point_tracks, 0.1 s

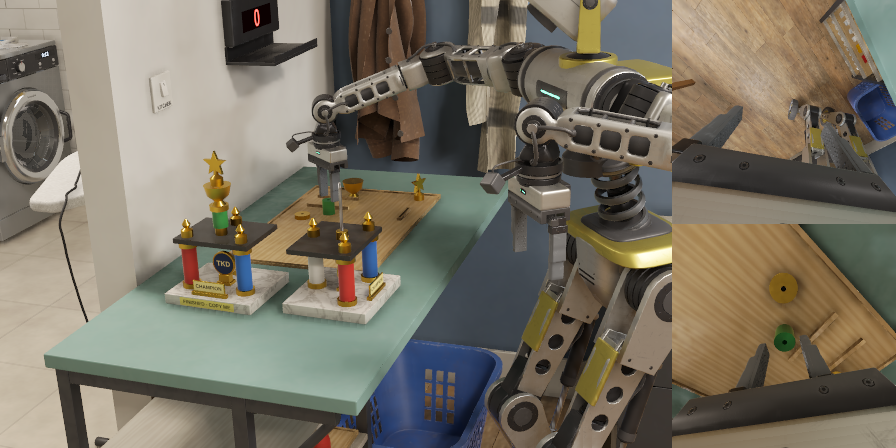R -16 -73 2392, 5 94 34, -50 -27 82, 44. L 302 49 1490, 5 94 34, -26 -31 91, 110. Base. Camera 793, -5 -94 -34
0: (325.8, 144.6, 2.351)
1: (335.1, 196.0, 2.366)
2: (321.8, 189.5, 2.418)
10: (537.6, 179.5, 1.450)
11: (517.4, 241.5, 1.550)
12: (556.3, 271.4, 1.431)
base: (0.000, 0.000, 0.000)

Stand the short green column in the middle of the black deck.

0: (324.8, 150.0, 2.354)
1: (334.0, 201.3, 2.369)
2: (320.6, 194.7, 2.421)
10: (537.9, 179.3, 1.450)
11: (517.7, 241.3, 1.550)
12: (556.7, 271.2, 1.431)
